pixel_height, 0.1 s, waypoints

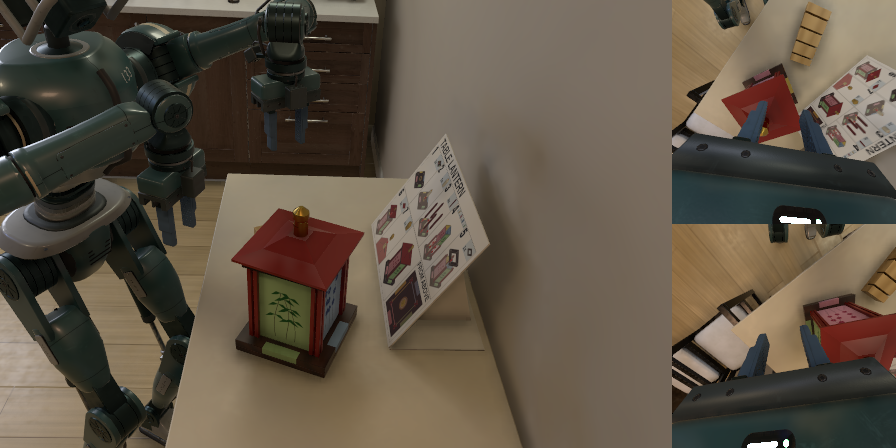R -218 577 795, 0 100 2, 36 -2 93, 44. L -63 516 996, 1 100 1, 84 -1 54, 46. Base. Camera 895, 3 57 82, 100 -5 0

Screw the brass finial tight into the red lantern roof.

done
